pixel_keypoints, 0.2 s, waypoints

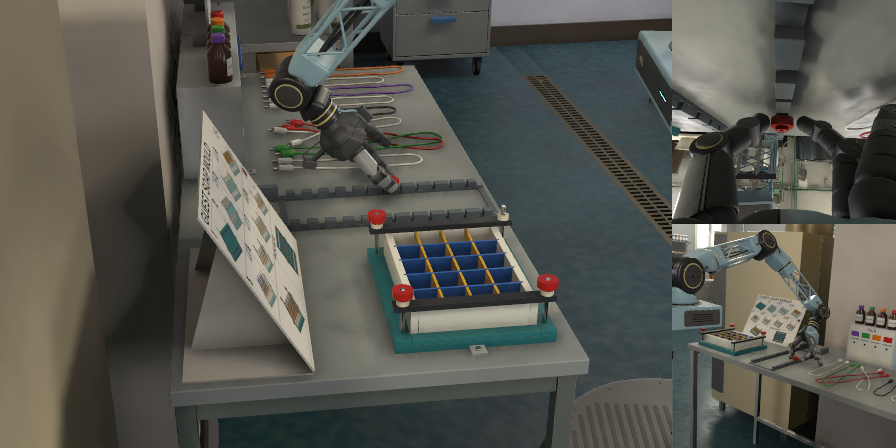R 104 -91 2038, 66 63 40, -12 -44 89, 36, tips 0 -32 175, 30 122 159, 0 28 177, -30 123 158. Base. Camera 1736, -2 -90 -44

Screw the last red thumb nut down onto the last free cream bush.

R511371500553440499548421501t500498501i500502498m500503501r500502499 B500500500
